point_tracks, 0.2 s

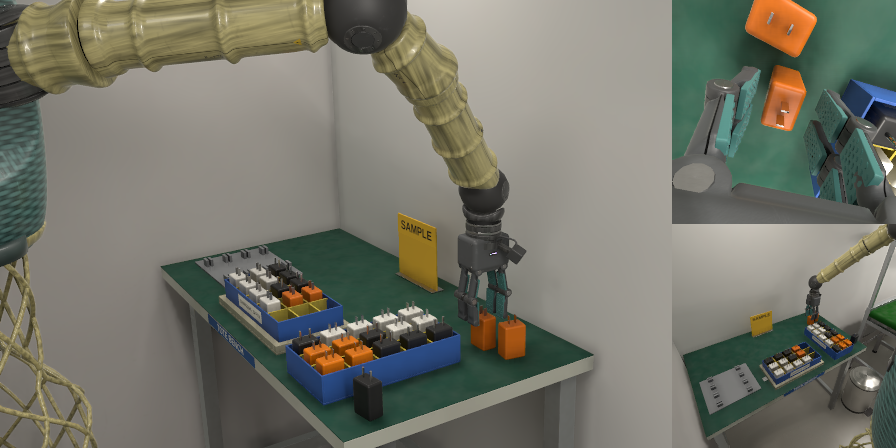R 272 158 1480, 4 96 29, -89 17 -43, 52. Base. Camera 674, -5 -95 -29
0: (482.3, 247.2, 1.446)
1: (497.1, 304.4, 1.496)
2: (465.9, 312.8, 1.465)
base: (0.000, 0.000, 0.000)

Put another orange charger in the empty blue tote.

0: (482.3, 250.5, 1.446)
1: (497.3, 307.4, 1.496)
2: (466.1, 316.0, 1.466)
